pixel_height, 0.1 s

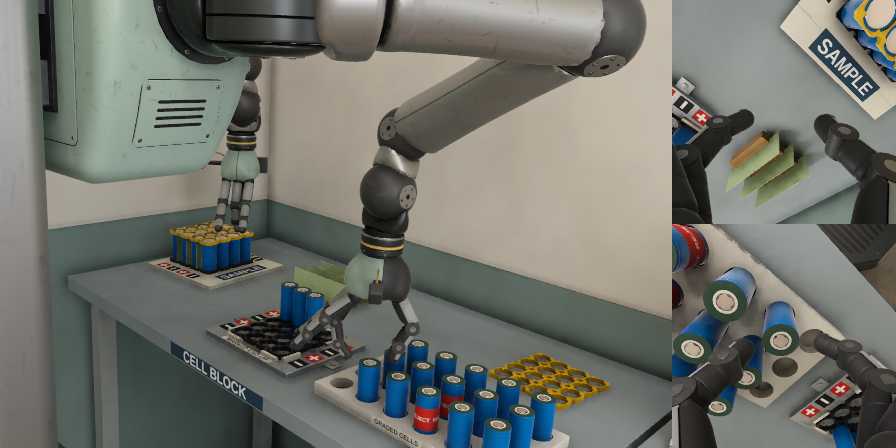R 70 418 921, -4 100 0, -100 -4 3, 47, tips 0 -33 144, 23 102 129, 0 31 146, -23 101 131. L -178 355 1393, 0 100 0, 6 0 100, 47, tips 0 34 145, 23 -100 132, 0 -32 147, -23 -100 132. Base. Camera 511, 1 25 97, 100 -5 0

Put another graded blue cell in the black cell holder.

R369353088500500500499t500501500i500500500m500500500r500502498 L239218156500500500499t500500500i500497497m500501500r500497497 B500500500
